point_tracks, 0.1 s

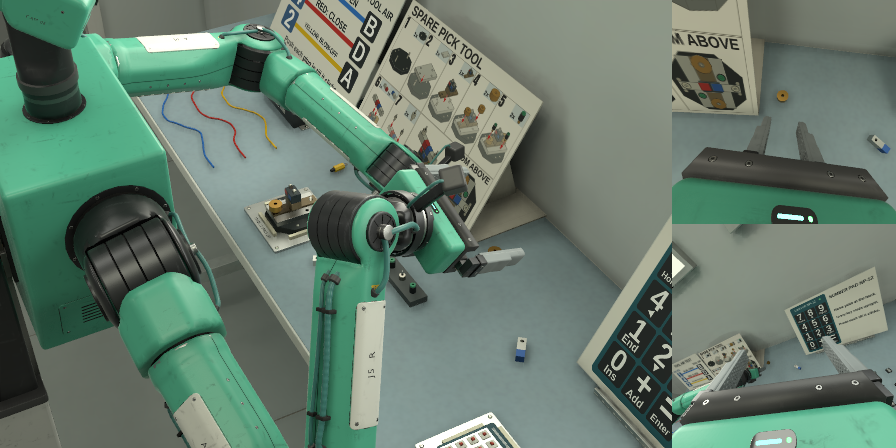R 169 -10 1204, 73 -6 68, 46 78 -43, 110. L 212 18 1789, 57 47 67, 36 59 -72, 38. Base. Camera 2125, -2 -77 -64
0: (411.4, 220.9, 1.122)
1: (453.5, 171.4, 1.232)
2: (513.2, 259.4, 1.177)
10: (423.7, 199.0, 1.708)
11: (467.2, 243.9, 1.768)
12: (452.1, 223.4, 1.810)
base: (0.000, 0.000, 0.000)

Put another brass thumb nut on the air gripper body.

0: (411.4, 221.0, 1.122)
1: (453.5, 171.5, 1.232)
2: (513.3, 259.3, 1.177)
10: (444.2, 206.3, 1.722)
11: (487.2, 245.4, 1.789)
12: (468.0, 226.5, 1.829)
